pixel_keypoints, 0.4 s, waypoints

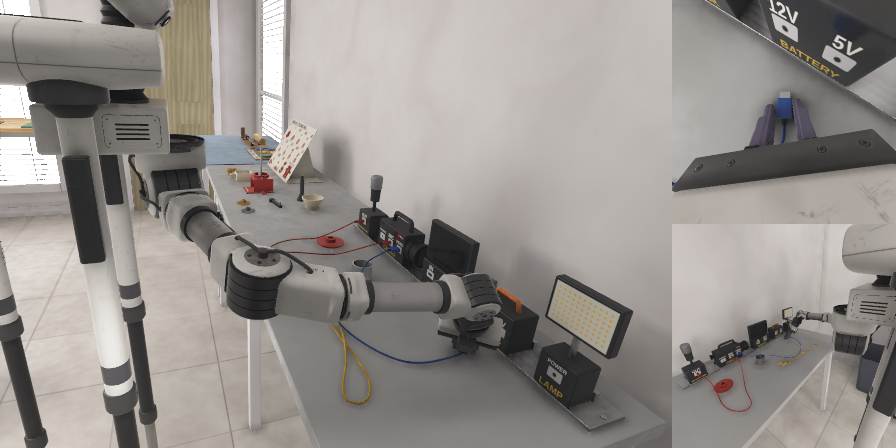R 272 256 864, 16 59 79, 93 19 -33, 25. Base. Camera 540, 7 -93 -35

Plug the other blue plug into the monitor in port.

R633642499622675494632679504
